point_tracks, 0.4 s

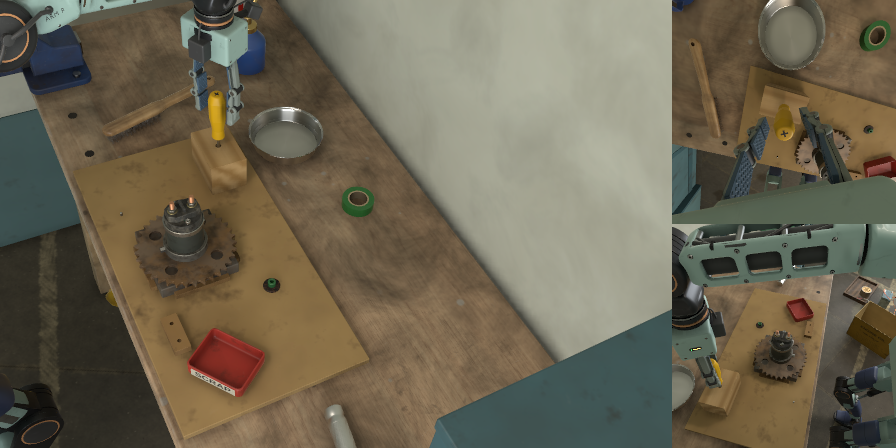R -212 -212 1404, -9 65 75, 85 44 -29, 56. Camera 1125, 8 -65 -76
0: (214.3, 49.1, 1.313)
1: (199.3, 95.8, 1.414)
2: (233.6, 112.7, 1.393)

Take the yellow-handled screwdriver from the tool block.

0: (214.4, 53.7, 1.321)
1: (199.6, 99.7, 1.422)
2: (233.7, 116.6, 1.400)
